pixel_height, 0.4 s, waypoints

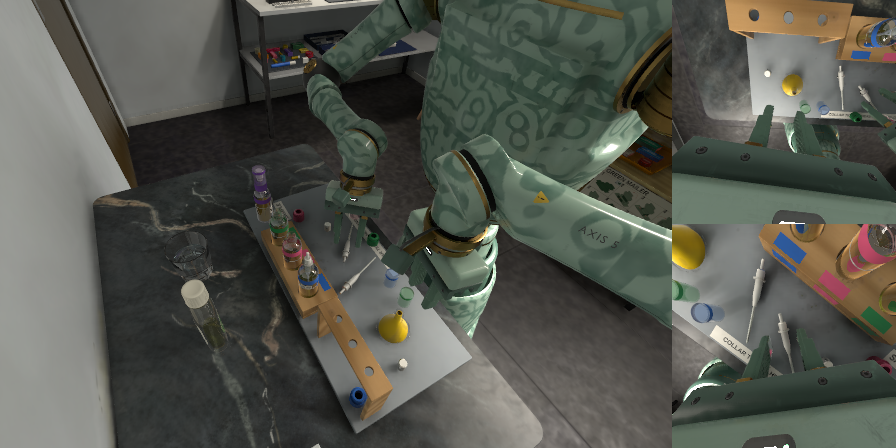R 57 553 462, -6 95 -30, -98 0 19, 36. L 153 420 259, 0 100 0, -33 0 94, 30. Base. Camera 607, 4 74 67, 100 -6 0

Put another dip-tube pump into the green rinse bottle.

R346241056533500493500 L423289187 B500500500
